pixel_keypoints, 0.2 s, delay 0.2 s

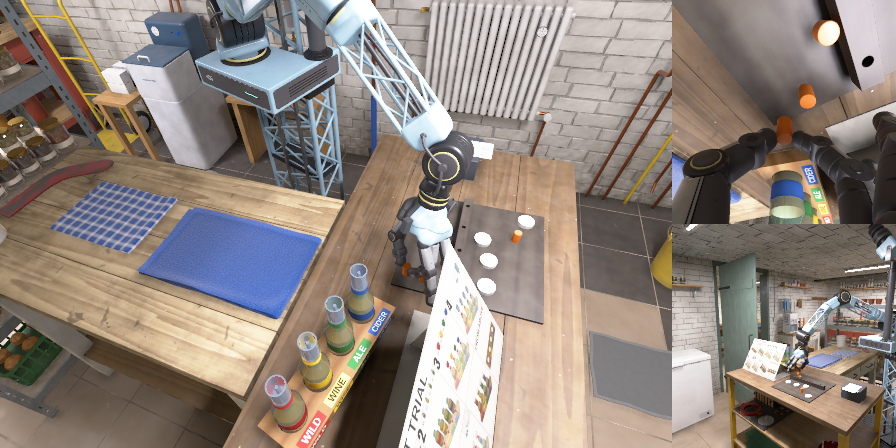R 165 92 846, -15 77 62, 58 57 -58, 14, tips 0 -19 176, 30 104 172, 0 18 178, -30 103 173. Base. Camera 776, -8 -67 -74

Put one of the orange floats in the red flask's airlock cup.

R565458413548524414555532423t500506498i500496502m500491497r500495502 B500500500
